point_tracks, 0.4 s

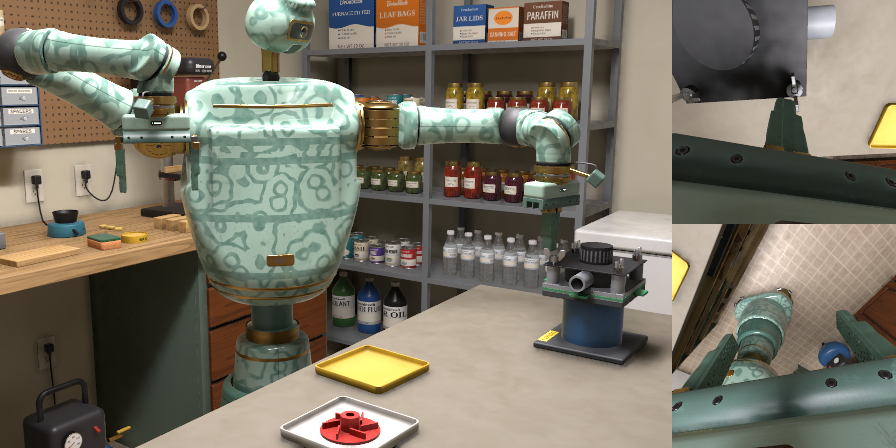R -307 -69 1303, 0 98 18, -98 4 -22, 110. L 409 38 1434, 0 98 18, -80 11 -59, 0. Base. Camera 493, 0 -98 -18
0: (155.1, 113.6, 1.282)
1: (196.2, 182.2, 1.317)
2: (119.5, 184.5, 1.289)
10: (551.5, 180.5, 1.413)
11: (545.3, 243.5, 1.428)
12: (551.9, 242.3, 1.440)
base: (0.000, 0.000, 0.000)

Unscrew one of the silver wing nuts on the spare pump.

0: (154.7, 114.0, 1.281)
1: (195.9, 182.5, 1.316)
2: (119.1, 184.9, 1.288)
10: (545.6, 182.2, 1.395)
11: (538.5, 245.9, 1.411)
12: (545.4, 244.6, 1.422)
